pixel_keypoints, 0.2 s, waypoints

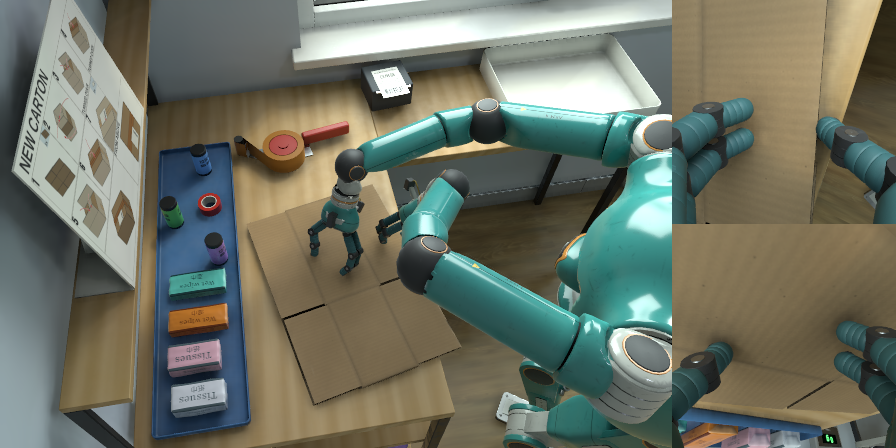R -12 80 1311, -19 86 48, 82 41 -40, 70, tips 0 -44 146, 12 43 147, -12 43 146. L 137 24 1354, -41 42 81, 87 -7 48, 42, tips 0 31 146, 12 -29 147, -12 -29 147. Base. Camera 1144, -2 -58 -81

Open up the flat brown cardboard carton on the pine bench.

R504486504477540505511567503t500500500i500499500m500500500 L588479504568513502545512495t500500500i500500500m500500500 B500500500
